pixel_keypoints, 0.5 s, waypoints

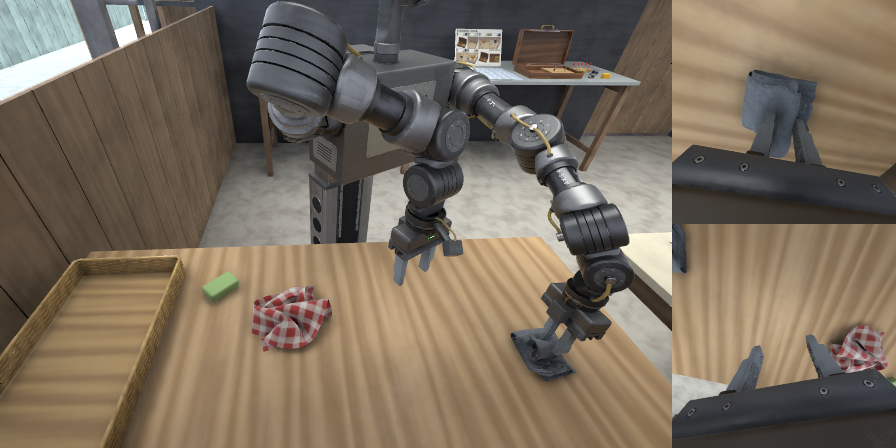R 153 95 675, -3 79 61, -83 32 -46, 60. L 462 251 714, -9 84 53, 17 54 -82, 26. Base. Camera 683, 3 -79 -61

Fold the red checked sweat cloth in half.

R585499501 L749545488728628482715596500 B500500500
